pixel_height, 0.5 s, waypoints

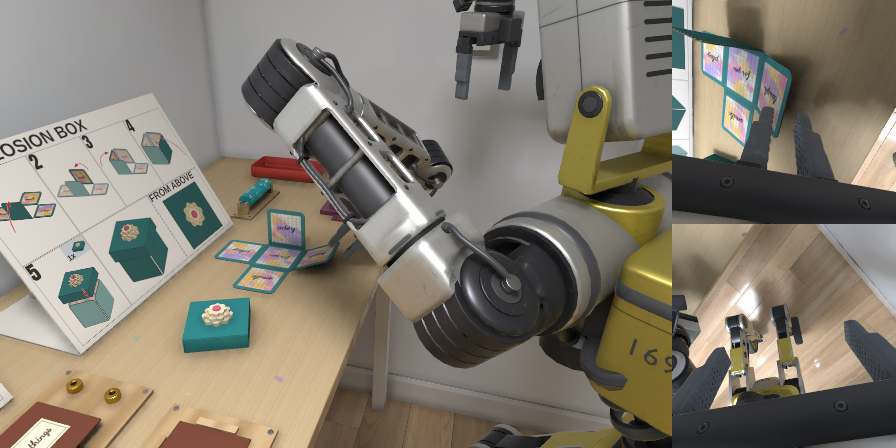R 257 170 874, 0 100 0, 78 0 62, 110. L 10 414 750, -62 77 18, 73 64 -22, 21. Base. Camera 462, 0 45 90, 100 0 0

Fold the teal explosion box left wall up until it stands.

R483086292 L335248038500500500492 B500500500
